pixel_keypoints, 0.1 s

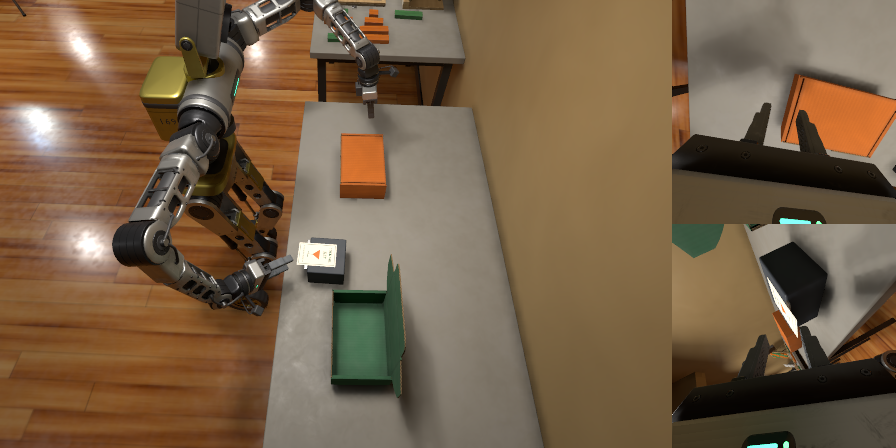R -143 113 1123, 77 -32 55, -34 52 78, 44. L 122 -398 1382, 13 54 83, -1 84 -54, 36. Base. Camera 1117, 1 -54 -84

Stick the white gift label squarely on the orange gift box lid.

R411581504450546504445559505 L532287500
